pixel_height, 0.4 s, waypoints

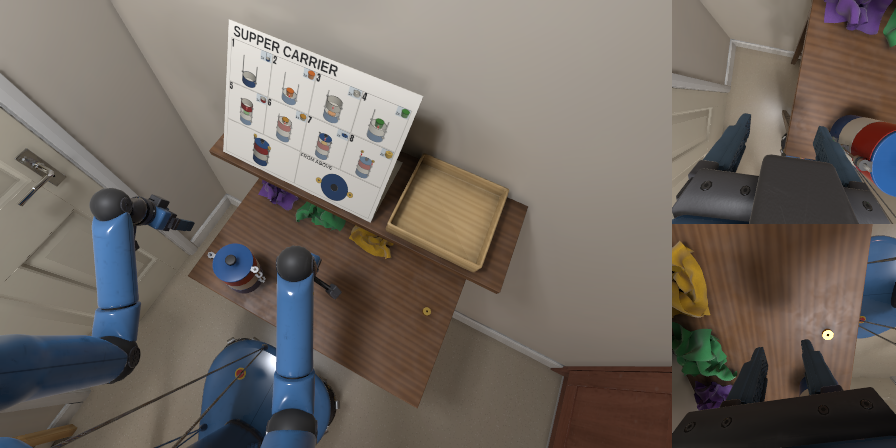R -57 860 216, 6 99 12, -38 14 -91, 43. L -436 844 379, 15 95 29, 88 0 -47, 80. Base. Camera 1037, 2 92 40, 100 -2 0

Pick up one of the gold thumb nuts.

R358296121493505503500 L175218193 B500500500
